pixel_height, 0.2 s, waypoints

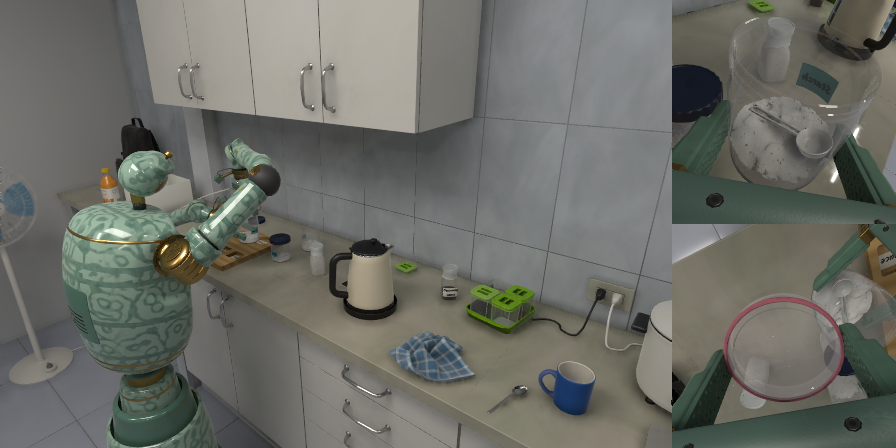R -330 533 1508, 5 100 4, -61 1 79, 85. L -363 657 1585, 90 38 -19, -21 0 -98, 76. Base. Camera 818, -1 37 93, 100 3 0

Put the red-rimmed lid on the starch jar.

R244208271506500493490 L246232162500500500490 B500500500
